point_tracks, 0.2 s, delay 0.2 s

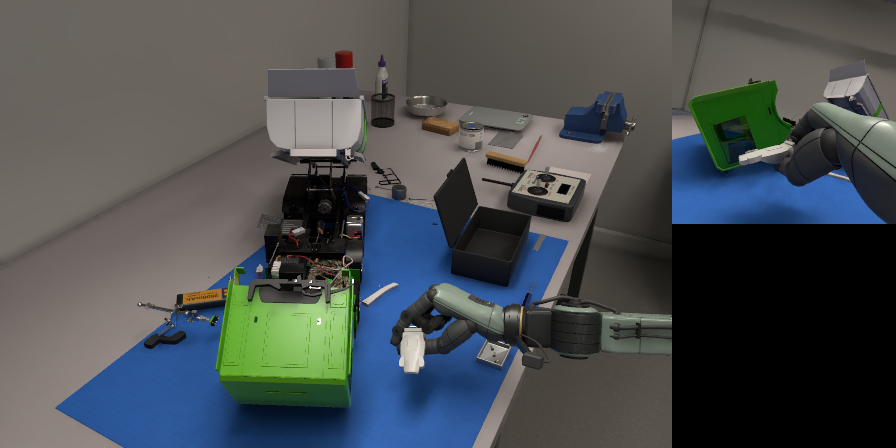R 108 192 964, -75 58 33, -56 -81 17, 0, tips 23 49 146, 23 64 148, 8 55 75, -14 51 67. Camera 720, -2 -87 -49
0: (462.3, 301.9, 0.924)
1: (405.3, 346.6, 0.962)
2: (398.2, 336.2, 0.966)
3: (0.023, 0.049, 0.146)
4: (0.023, 0.064, 0.148)
5: (0.008, 0.055, 0.075)
6: (-0.014, 0.051, 0.067)

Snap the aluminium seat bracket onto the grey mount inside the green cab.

0: (467.6, 320.7, 0.916)
1: (408.2, 360.9, 0.960)
2: (401.4, 349.8, 0.963)
3: (0.026, 0.065, 0.140)
4: (0.026, 0.044, 0.139)
5: (0.008, 0.055, 0.076)
6: (-0.014, 0.051, 0.068)
